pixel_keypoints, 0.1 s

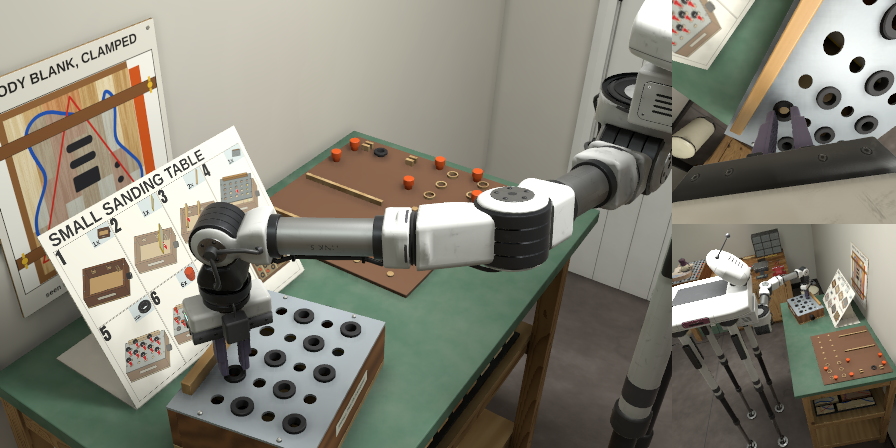R -146 197 1105, 0 82 57, 91 -23 33, 19. Base. Camera 1758, 0 -82 -57

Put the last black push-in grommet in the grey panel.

R391589497377696493419677501
